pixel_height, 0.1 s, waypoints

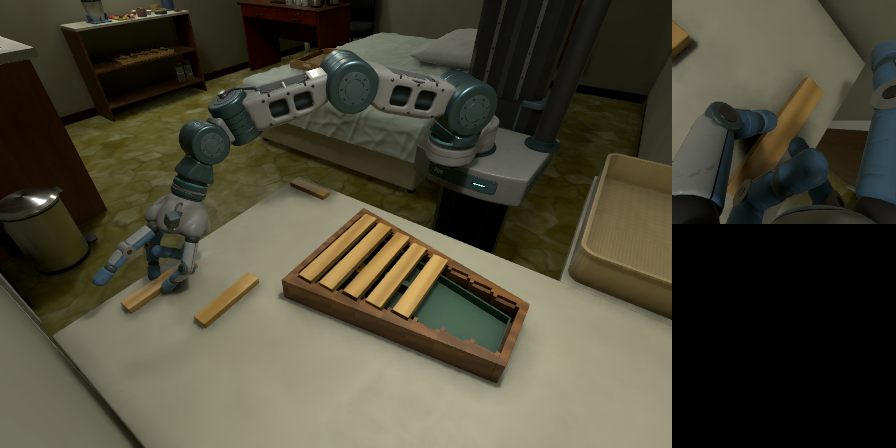R -329 486 452, -36 80 -48, -80 0 60, 23, tips 0 -23 158, 107 0 151, 0 19 159, 23 0 98. Base. Camera 507, -1 63 78, 100 1 0

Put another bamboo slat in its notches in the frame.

R161276020501500501486t500506498i499500500m500488495r500500500 B500500500
